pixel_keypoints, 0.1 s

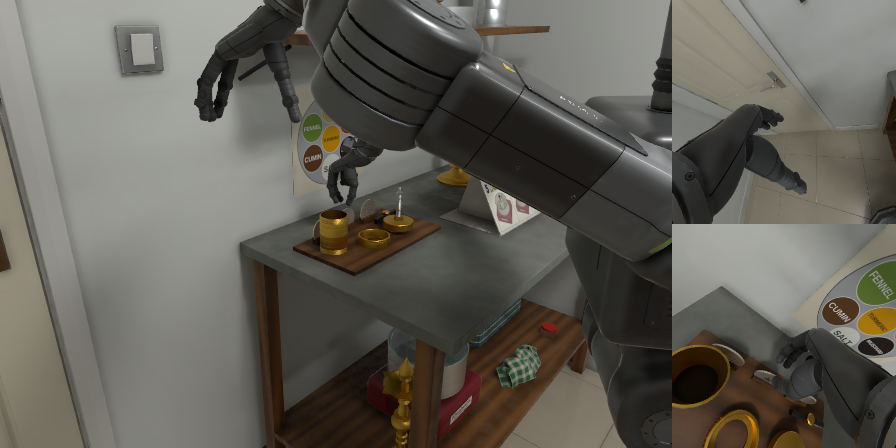R 19 -63 1272, 0 92 38, -74 -26 62, 20, tips 15 29 124, 24 64 125, 6 64 125, -10 40 66, -21 39 60. L -112 -153 686, 0 92 38, 97 9 -23, 96, tips 15 12 123, 21 -106 124, 4 -106 125, -13 -107 122, -28 -104 102. Base. Camera 530, 0 -92 -38

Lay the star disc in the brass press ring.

R507393500513465498500459502t500500500i500500500m500500500r500500500l500500500 L412191500 B500500500
